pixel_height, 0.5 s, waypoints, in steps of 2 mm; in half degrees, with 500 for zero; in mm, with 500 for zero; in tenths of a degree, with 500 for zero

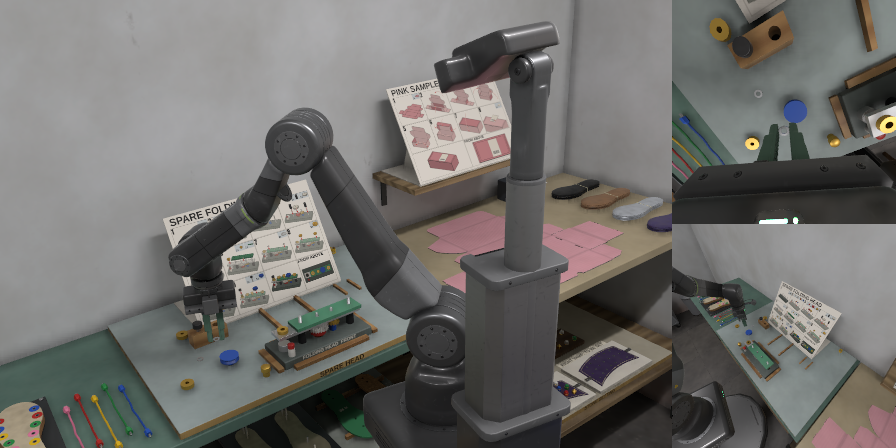R -324 795 1277, 0 100 0, 98 0 20, 14. Base. Camera 1699, -3 39 92, 100 7 0

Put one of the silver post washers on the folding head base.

R282304472500497500498 B500500500
